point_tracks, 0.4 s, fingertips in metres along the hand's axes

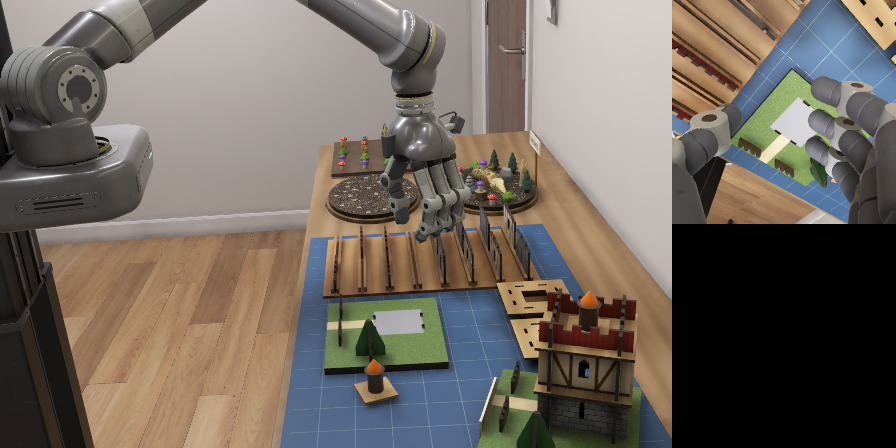R 139 -9 1237, 9 93 35, 58 23 -78, 58, tips 0 -49 176, 30 31 178, 0 32 178, -30 33 178. Base. Camera 624, -8 -93 -37
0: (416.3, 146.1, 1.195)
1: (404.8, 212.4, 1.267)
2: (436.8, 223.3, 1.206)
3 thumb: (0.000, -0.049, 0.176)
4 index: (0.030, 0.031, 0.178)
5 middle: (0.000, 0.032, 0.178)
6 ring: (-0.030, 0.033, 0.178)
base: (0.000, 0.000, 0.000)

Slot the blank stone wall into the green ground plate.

0: (432.1, 137.2, 1.241)
1: (423.6, 204.1, 1.300)
2: (449.3, 209.0, 1.264)
3 thumb: (0.000, -0.030, 0.176)
4 index: (0.030, 0.024, 0.178)
5 middle: (0.000, 0.025, 0.178)
6 ring: (-0.030, 0.024, 0.178)
